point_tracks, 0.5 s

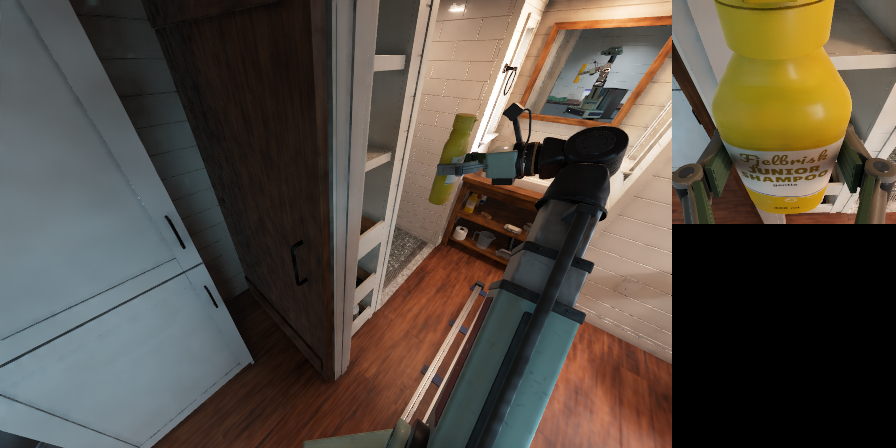R 270 -143 539, -68 -13 72, 70 -43 57, 74. Base. Head -6 37. Camera 734, 0 -80 -60
0: (510.1, 159.7, 0.452)
1: (439.5, 169.2, 0.512)
2: (455.6, 158.2, 0.566)
base: (0.000, 0.000, 0.000)
head: (-0.102, 0.648)

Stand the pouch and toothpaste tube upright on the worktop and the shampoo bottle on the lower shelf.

0: (464.6, 140.9, 0.549)
1: (410.5, 150.2, 0.612)
2: (425.1, 143.2, 0.660)
head: (-0.104, 0.648)
